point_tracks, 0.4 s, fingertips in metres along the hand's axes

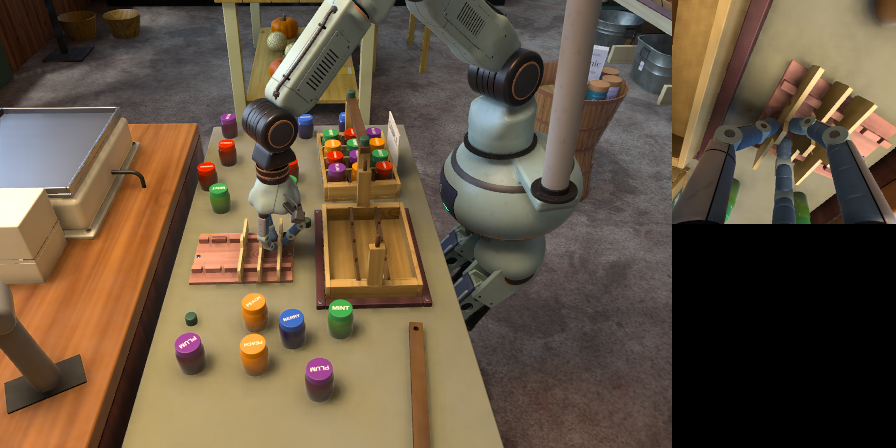R -116 31 1024, -2 78 62, -100 1 -5, 15, tips 0 -15 147, 13 7 147, -14 8 147. Base. Camera 715, 1 -78 -63
0: (273.2, 188.7, 0.950)
1: (285.2, 238.6, 1.025)
2: (267.6, 238.9, 1.023)
3 thumb: (0.000, -0.015, 0.147)
4 index: (0.013, 0.007, 0.147)
5 middle: (-0.014, 0.008, 0.147)
base: (0.000, 0.000, 0.000)

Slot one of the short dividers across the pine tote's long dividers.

0: (273.2, 188.8, 0.950)
1: (281.5, 238.7, 1.025)
2: (271.4, 238.9, 1.024)
3 thumb: (0.000, -0.013, 0.147)
4 index: (0.005, 0.003, 0.147)
5 middle: (-0.007, 0.004, 0.147)
